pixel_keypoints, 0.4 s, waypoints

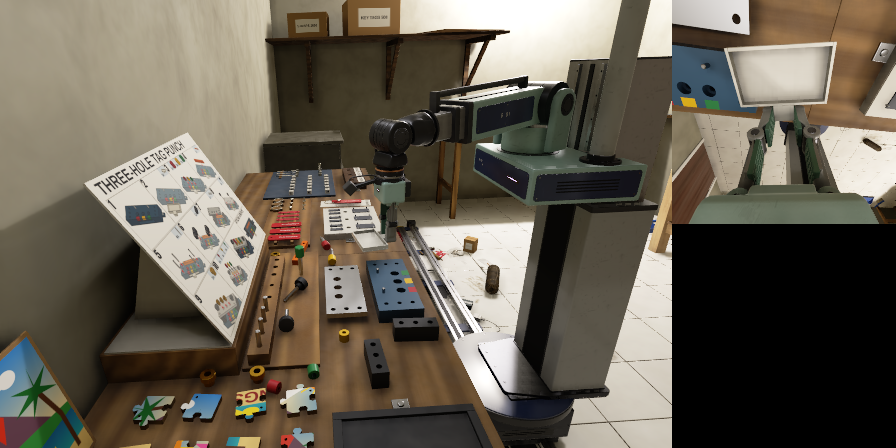R 124 21 915, 3 92 38, -21 -36 91, 23. Base. Camera 443, -3 -93 -37

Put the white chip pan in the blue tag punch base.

R619477363617563371612551369 B500500500
